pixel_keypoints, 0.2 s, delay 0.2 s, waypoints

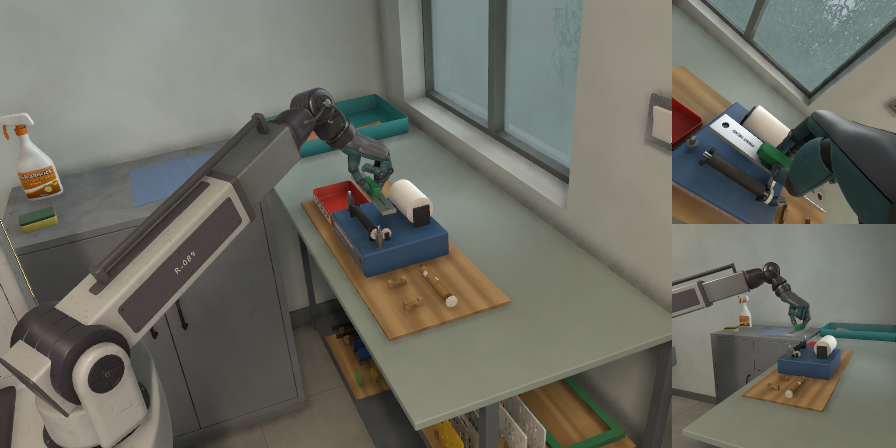R 77 -85 1351, 11 87 49, 95 -24 22, 10, tips 15 35 121, 23 61 122, 6 60 122, -8 29 65, -17 31 57. Camera 787, -11 -86 -49

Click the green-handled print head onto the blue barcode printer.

R519358514519437515527433513t502524489i498487496m499487493r500500498l500500501
